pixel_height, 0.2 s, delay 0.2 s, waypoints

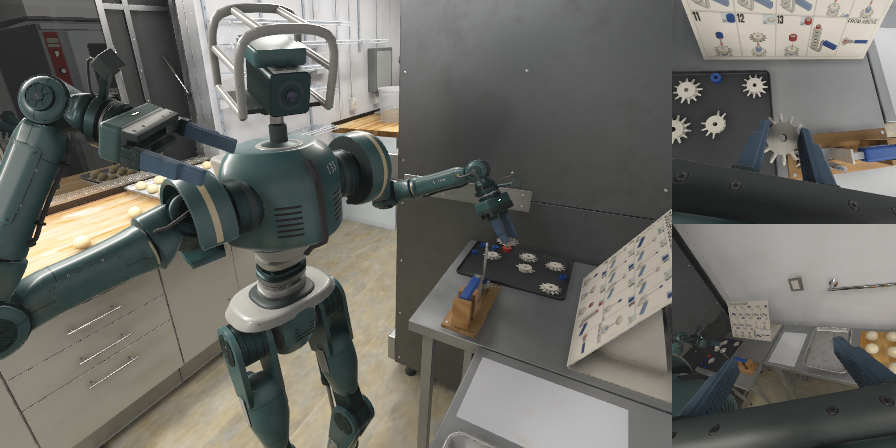R -171 124 510, 93 37 -5, -9 9 -99, 110. L 468 512 999, 36 82 -44, -77 0 -63, 34. Base. Camera 677, -2 41 91, 100 5 0

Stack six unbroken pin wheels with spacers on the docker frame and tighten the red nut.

R212157553 L493228205500504500467
